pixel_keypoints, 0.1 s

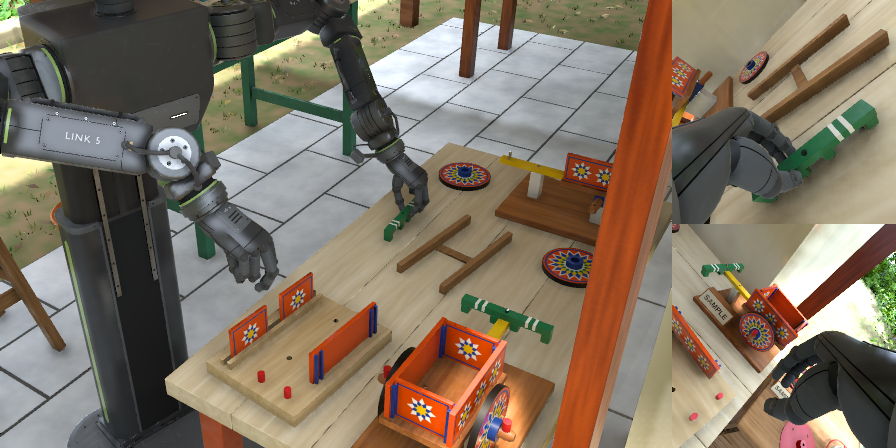R -116 74 1039, 0 84 54, 92 21 -33, 19, tips 13 23 105, 20 55 106, 6 55 106, -8 34 55, -18 33 50. L 153 -33 1616, 0 84 54, -87 -26 42, 12, tips 13 -27 105, 20 -51 106, 6 -52 105, -8 -34 54, -18 -33 49. Base. Camera 872, 0 -84 -54

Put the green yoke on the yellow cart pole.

R409467500403575499426584501t500500500i500500500m500500500r500500499l500500500 L577382494571458493579460496t501493498i499504499m499503499r499500498l501500498 B500500500
